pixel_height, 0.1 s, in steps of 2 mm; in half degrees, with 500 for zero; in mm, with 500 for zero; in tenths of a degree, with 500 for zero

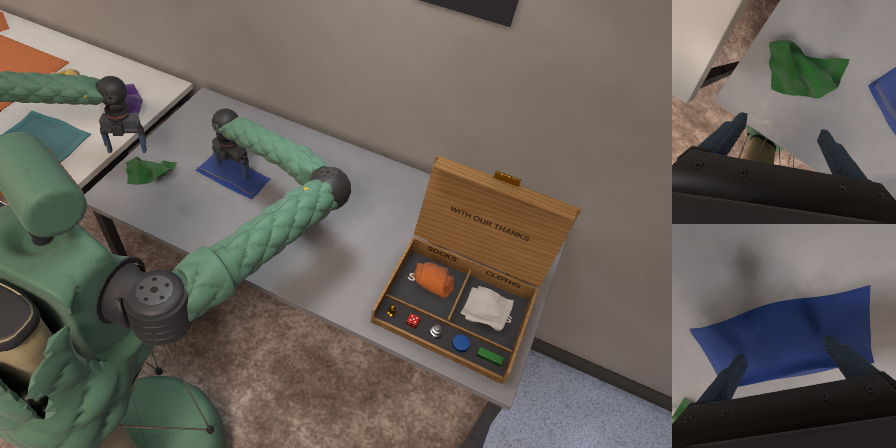R -307 1425 1394, 0 100 0, 85 0 -53, 107. L -627 1296 1344, 1 99 -14, 100 0 4, 98. Base. Camera 2258, 3 78 63, 100 -4 0

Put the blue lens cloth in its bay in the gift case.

R232169411 L126148481 B500500500
